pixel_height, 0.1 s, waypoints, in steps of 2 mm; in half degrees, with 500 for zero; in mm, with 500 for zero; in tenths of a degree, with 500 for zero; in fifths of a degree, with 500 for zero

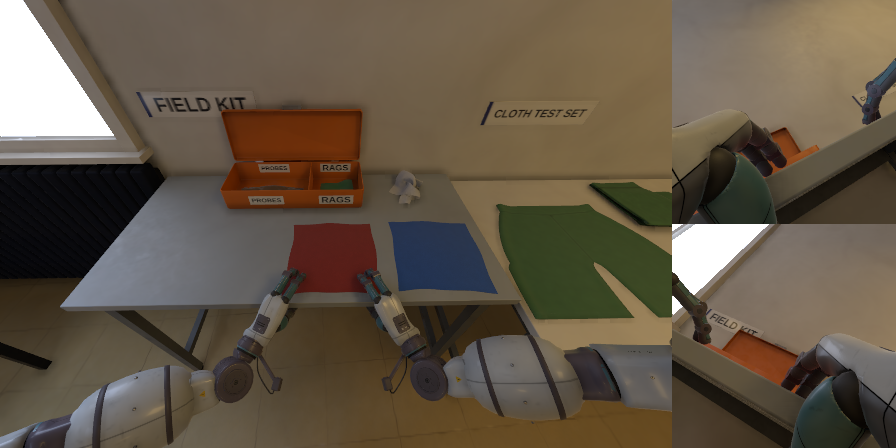R 94 653 362, -38 49 79, -22 -87 44, 89, tips 21 3 153, 30 113 155, 6 113 154. L -117 649 361, 36 48 80, -19 88 -44, 90, tips 21 -3 153, 30 -113 155, 6 -113 154. Base. Head 0 45. Camera 1448, 0 71 71, 100 0 0

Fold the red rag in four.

R367292397500500500501t500500500i500500500m500500500 L295292398500500500501t500500500i500500500m500500500 B500500500 E501497
